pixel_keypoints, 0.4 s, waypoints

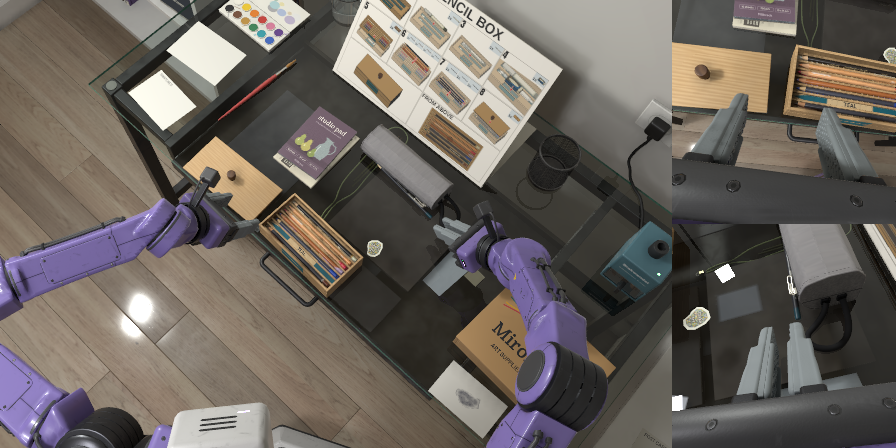R 212 10 1354, -51 -29 81, 75 -61 25, 13. L -180 -20 1280, 46 -13 88, 70 66 -27, 63. Base. Camera 2058, 1 -38 -93

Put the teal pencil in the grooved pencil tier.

R628512528583493526594477526 L361495500 B500500500
